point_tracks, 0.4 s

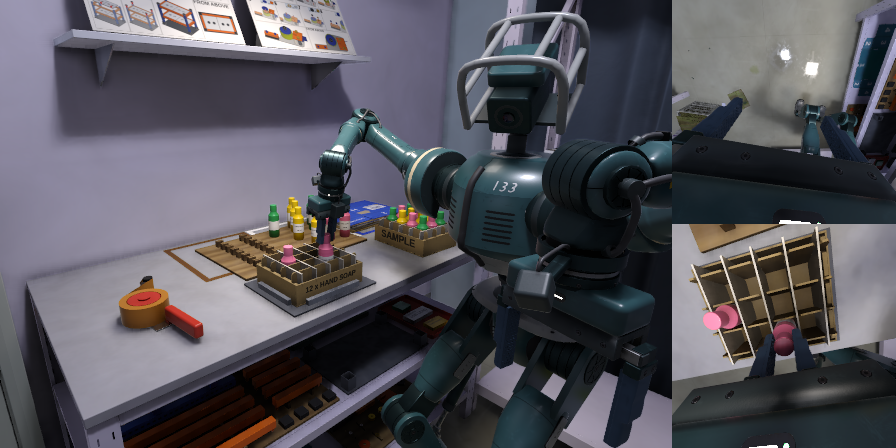R -29 37 1110, -12 90 43, 75 -21 63, 24. L 215 162 406, 0 96 29, -46 -26 85, 110. Base. Camera 512, 0 -96 -29
0: (329.1, 195.5, 1.059)
1: (317.9, 238.5, 1.097)
2: (330.4, 234.8, 1.124)
10: (574.3, 275.1, 0.371)
11: (500.3, 352.1, 0.461)
12: (622.4, 432.9, 0.351)
base: (0.000, 0.000, 0.000)

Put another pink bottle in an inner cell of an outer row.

0: (329.1, 204.4, 1.066)
1: (318.6, 246.7, 1.105)
2: (329.7, 243.2, 1.130)
